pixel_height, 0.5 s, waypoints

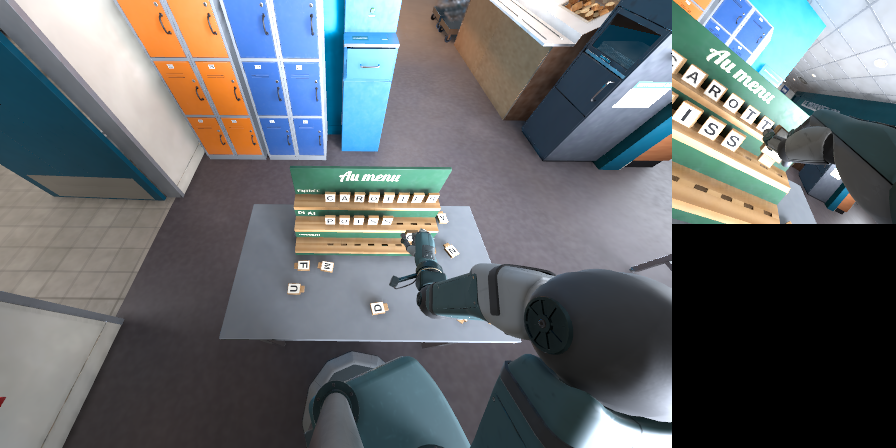R 247 633 336, 4 82 57, 22 -56 80, 0, tips 52 61 110, 21 42 64, 4 51 120. Base. Head 70 58. Camera 828, 0 84 54, 100 0 0

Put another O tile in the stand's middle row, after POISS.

R412240193500500500501t494503500i500500500m500498499 B501500499 E499500
